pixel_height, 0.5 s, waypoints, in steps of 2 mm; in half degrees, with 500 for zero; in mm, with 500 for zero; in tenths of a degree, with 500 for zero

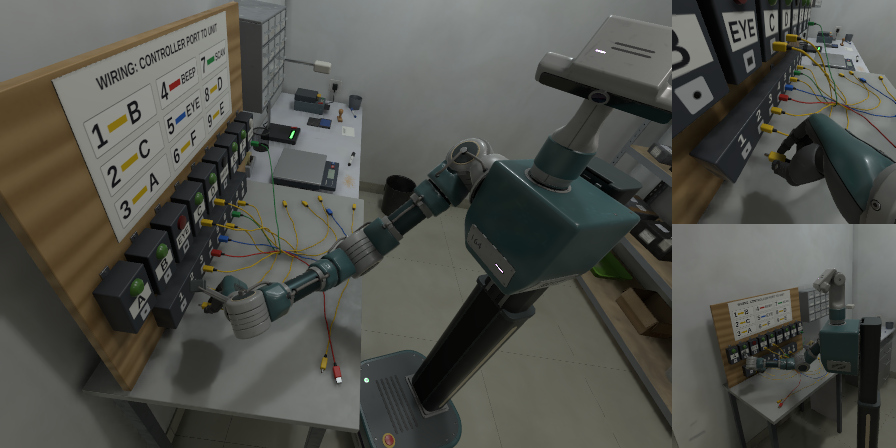R -200 685 453, -57 82 4, 7 0 100, 2, tips 17 33 125, 17 57 126, 7 45 63, -10 43 56, -22 41 51. Base. Camera 1562, 10 65 76, 99 -15 0

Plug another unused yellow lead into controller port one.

R201304432500504500498t502515495i502486494m500499500r500500500l501499501 B500500500
